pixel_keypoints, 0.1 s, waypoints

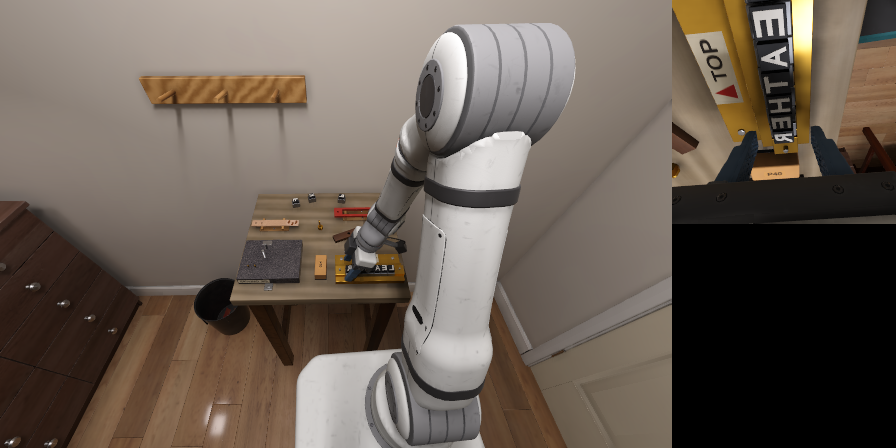R 37 125 739, -35 63 70, 2 75 -67, 56. Camera 678, 0 -66 -75

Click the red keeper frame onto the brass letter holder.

R530523487511543490512578489
